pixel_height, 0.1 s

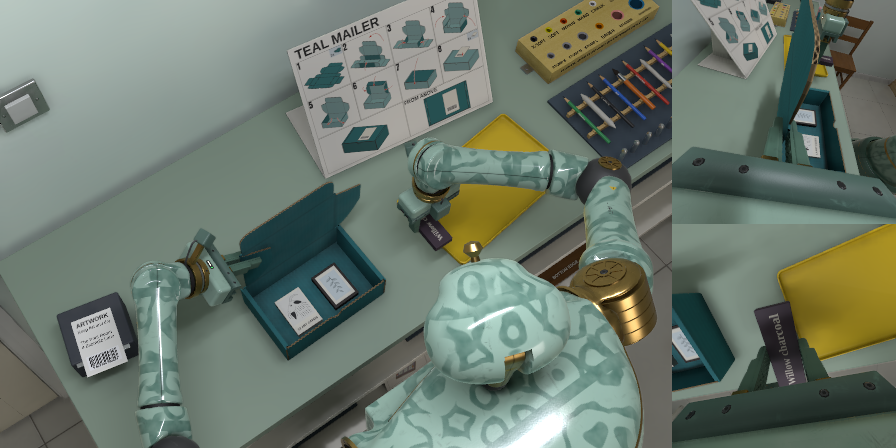R 163 1469 765, 0 100 0, 82 0 57, 40. L -162 1397 646, 68 54 49, 56 4 -83, 6. Base. Camera 1570, -1 89 46, 100 1 0

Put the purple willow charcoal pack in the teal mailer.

R401228108500499500499 L251260167499500501499 B500500500
